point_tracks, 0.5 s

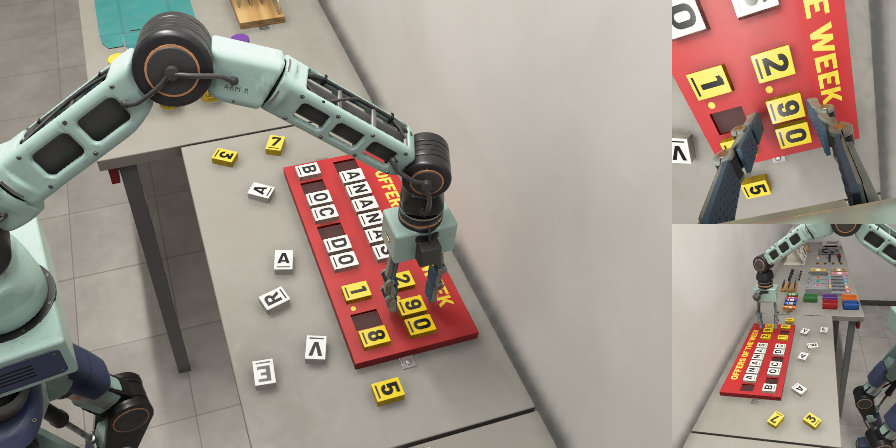R 122 113 1186, 1 68 73, 96 -21 19, 56. Base. Camera 1007, 0 -68 -73
0: (416.0, 243.6, 1.098)
1: (388.4, 298.3, 1.178)
2: (432.6, 287.5, 1.193)
base: (0.000, 0.000, 0.000)

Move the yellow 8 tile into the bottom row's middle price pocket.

0: (384.3, 263.7, 1.058)
1: (357.9, 319.0, 1.139)
2: (404.0, 307.5, 1.153)
